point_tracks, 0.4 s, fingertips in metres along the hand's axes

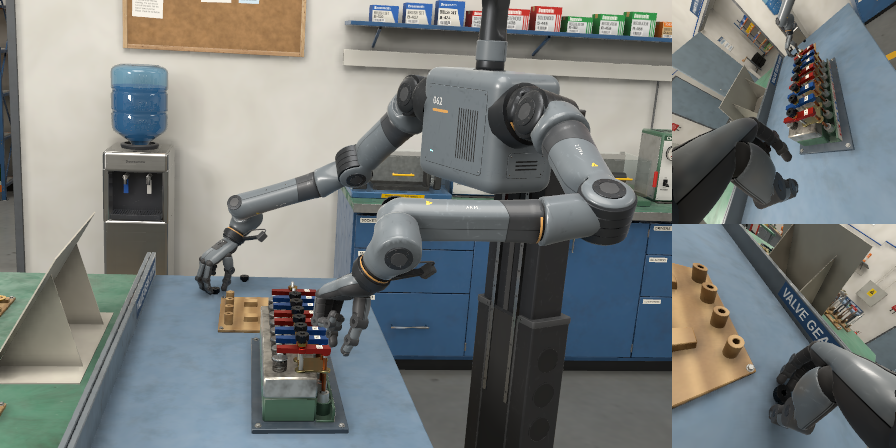R -333 177 2226, -5 97 23, -81 10 -58, 29, tips 16 24 123, 26 70 125, 6 69 124, -13 40 67. L 3 199 1345, -18 98 11, 66 21 -73, 13, tips 16 -26 123, 25 -67 125, 6 -43 74, -13 -40 67. Base. Camera 719, 5 -97 -23
0: (216.1, 244.8, 2.198)
1: (223.4, 285.2, 2.241)
2: (207.5, 287.7, 2.212)
3 thumb: (0.016, 0.024, 0.123)
4 index: (0.026, 0.070, 0.125)
5 middle: (0.006, 0.069, 0.124)
6 ring: (-0.013, 0.040, 0.067)
10: (350.4, 272.3, 1.332)
11: (343.5, 344.5, 1.334)
12: (330.8, 338.4, 1.357)
13 thumb: (0.016, -0.026, 0.123)
14 index: (0.025, -0.067, 0.125)
15 middle: (0.006, -0.043, 0.074)
16 ring: (-0.013, -0.040, 0.067)
base: (0.000, 0.000, 0.000)

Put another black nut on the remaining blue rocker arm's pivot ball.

0: (216.0, 244.8, 2.198)
1: (221.8, 285.3, 2.237)
2: (209.0, 287.4, 2.215)
3 thumb: (0.016, 0.029, 0.123)
4 index: (0.026, 0.064, 0.125)
5 middle: (0.006, 0.064, 0.124)
6 ring: (-0.013, 0.041, 0.066)
10: (350.4, 272.3, 1.332)
11: (343.6, 344.6, 1.333)
12: (330.7, 338.4, 1.357)
16 ring: (-0.013, -0.040, 0.066)
